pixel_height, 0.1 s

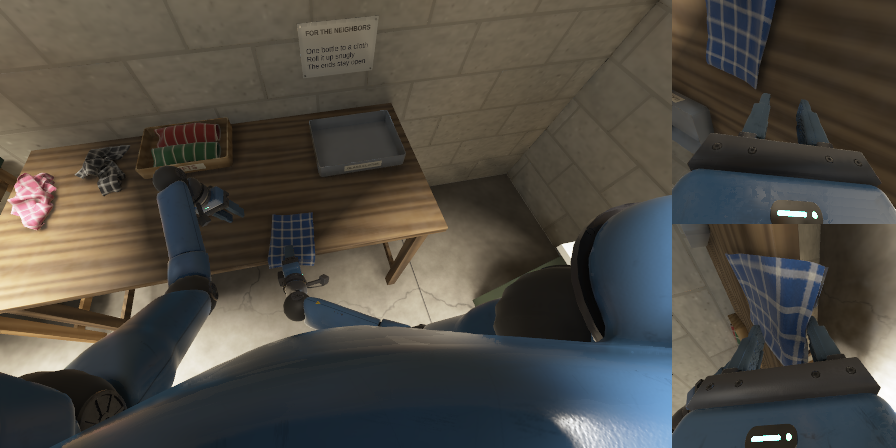R -150 827 325, -22 53 82, 14 85 -51, 60. L -329 738 438, 41 91 8, -89 42 -17, 39. Base. Camera 836, 0 88 48, 100 0 0

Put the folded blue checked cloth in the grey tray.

R290256015500500500492 L234214098 B500500500
